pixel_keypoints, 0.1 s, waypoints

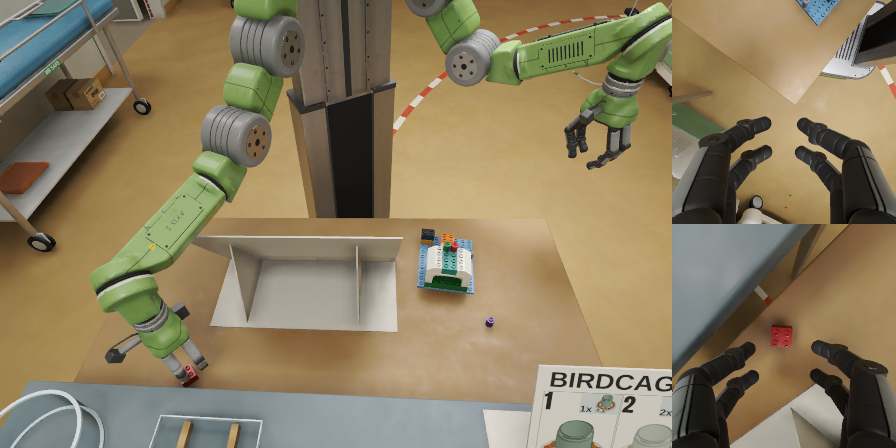R -301 260 788, 7 68 73, -70 -49 52, 61, tips 19 -39 146, 18 39 146, -18 39 147, -18 -38 146. L 541 -149 862, 7 69 72, -51 -60 62, 28, tips 18 22 147, 18 -22 147, -18 -21 146, -18 21 146. Base. Camera 802, -7 -68 -73

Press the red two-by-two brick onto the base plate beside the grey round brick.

R326656507359724503340677510t500500500i500500500m500500500r500500500 L776311517740376517762395513t500500500i500500500m500500500r500500500 B500500500
